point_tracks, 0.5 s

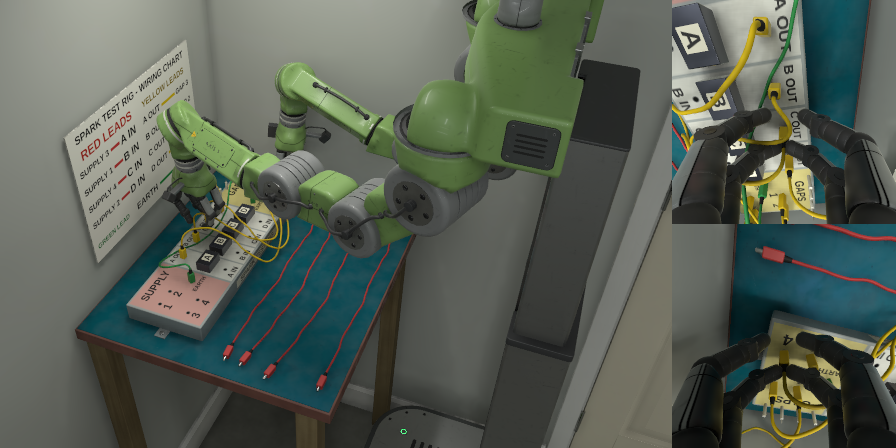R -115 -118 1717, -11 76 65, -8 64 -76, 25, tips 18 -21 146, 18 20 146, -18 9 143, -18 -9 143. L -296 -16 1590, 4 71 70, -86 -34 39, 26, tips 18 21 147, 18 -21 147, -18 -9 143, -18 9 143. Base. Camera 1092, 2 -77 -64
0: (290.4, 131.4, 1.639)
1: (288.3, 168.1, 1.734)
2: (285.7, 179.1, 1.700)
3: (0.018, -0.021, 0.146)
4: (0.018, 0.020, 0.146)
5: (-0.018, 0.009, 0.143)
6: (-0.018, -0.009, 0.143)
10: (191.7, 174.4, 1.506)
11: (193.2, 212.3, 1.599)
12: (209.4, 219.2, 1.581)
13: (0.018, 0.021, 0.147)
14: (0.018, -0.021, 0.147)
15: (-0.018, -0.009, 0.143)
16: (-0.018, 0.009, 0.143)
base: (0.000, 0.000, 0.000)

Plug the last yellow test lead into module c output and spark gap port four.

0: (292.4, 137.0, 1.648)
1: (290.3, 173.5, 1.742)
2: (287.8, 184.5, 1.708)
5: (-0.018, -0.004, 0.136)
6: (-0.018, 0.004, 0.136)
10: (193.4, 182.0, 1.514)
11: (194.7, 219.3, 1.607)
12: (210.9, 226.3, 1.589)
15: (-0.018, 0.004, 0.137)
16: (-0.018, -0.004, 0.137)
